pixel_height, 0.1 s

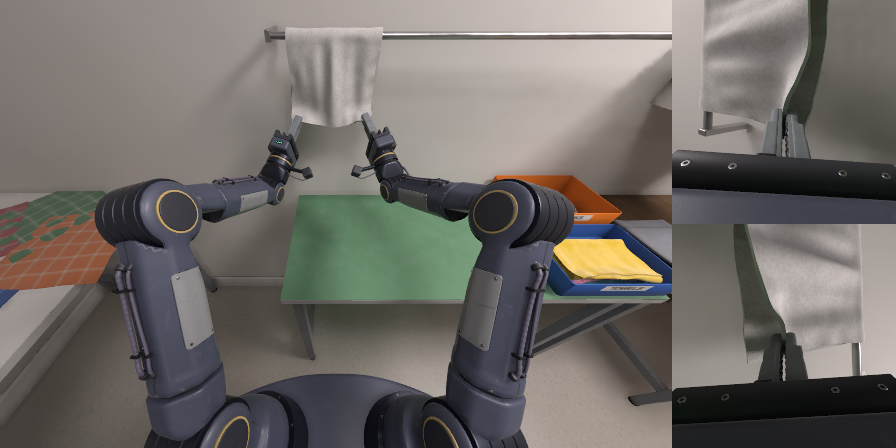R 86 244 667, -35 -52 78, 0 -83 -55, 3. L -110 252 668, 33 -52 79, 1 84 55, 4. Base. Head 0 45. Camera 623, 0 71 70, 100 0 0

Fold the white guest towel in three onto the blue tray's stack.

R366118386485497498497 L296119382485501501501 B500500500
